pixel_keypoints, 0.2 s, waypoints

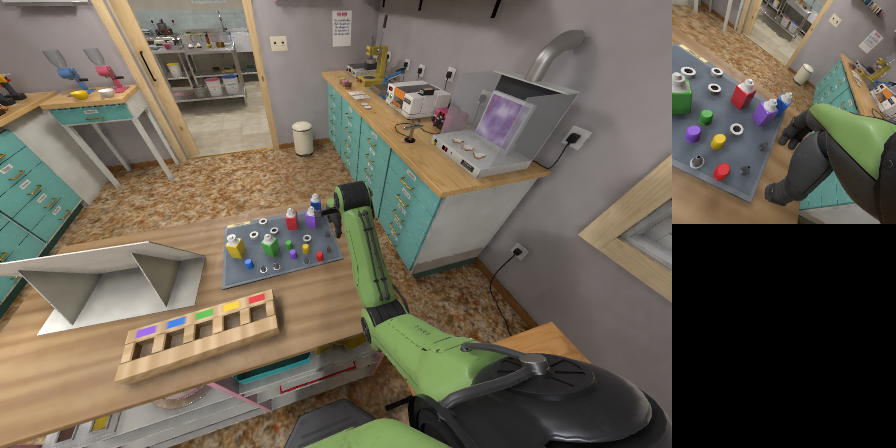R -3 6 721, 0 70 71, -25 -69 68, 58, tips 15 9 124, 24 81 126, 6 84 125, -10 40 66. Base. Head -17 46. Camera 682, 0 -70 -72

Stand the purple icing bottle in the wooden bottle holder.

R495444554497495561493478539t500511500i500493500m500489500r500500500 B500500501
